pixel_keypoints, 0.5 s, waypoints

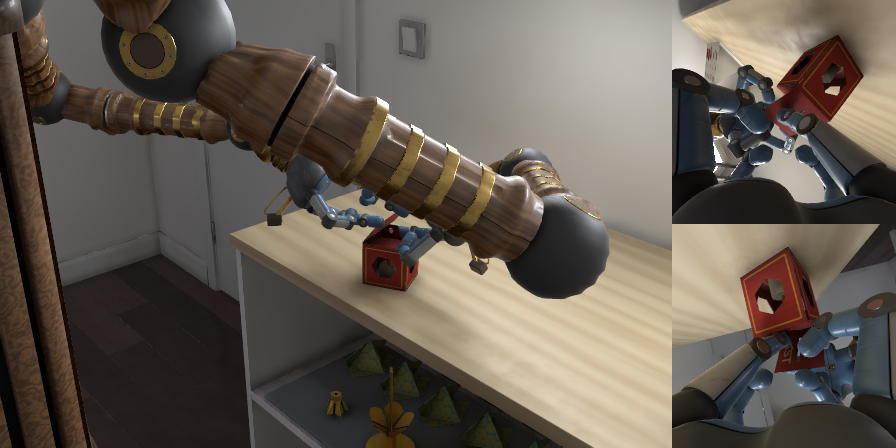R 118 12 1469, -62 31 72, -70 -64 -33, 14, tips 0 1 178, 34 0 132, 0 34 132, -34 0 132. L 70 -7 1453, 80 59 -10, -45 71 54, 13, tips 0 -1 178, 34 0 132, 0 -34 132, -34 0 132. Base. Camera 725, -2 -91 -42

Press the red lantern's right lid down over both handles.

R613478501573521502556499500t500491505i500500500m500500501r500500500 L486437501535507501545483499t500503502i500500500m500500500r500501500 B500500500
